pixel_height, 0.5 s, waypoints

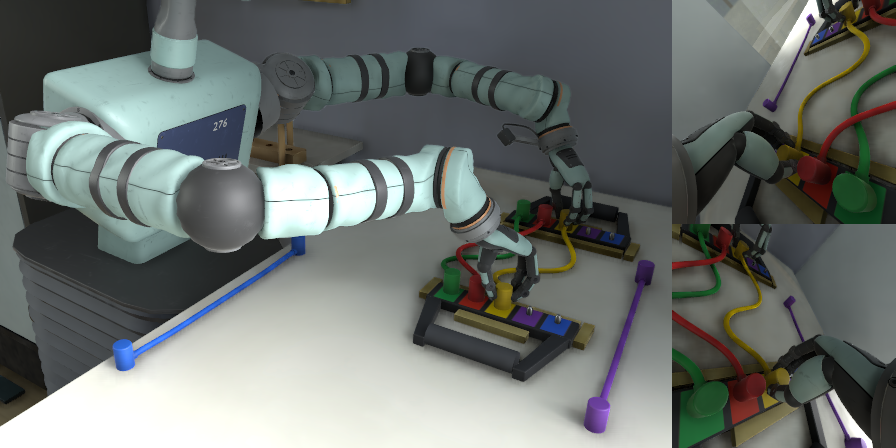R 227 477 788, 0 100 0, 99 0 10, 15, tips 12 25 104, 20 53 105, 5 52 105. L 387 478 1033, 1 100 -1, -44 2 90, 14, tips 12 -26 103, 20 -51 104, 5 -54 104. Base. Camera 516, 0 43 90, 100 0 0

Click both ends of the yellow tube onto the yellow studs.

R505286048500500501485t502521492i498488496m500489495 L566211047501500501486t504474489i498512496m499515494 B500500500
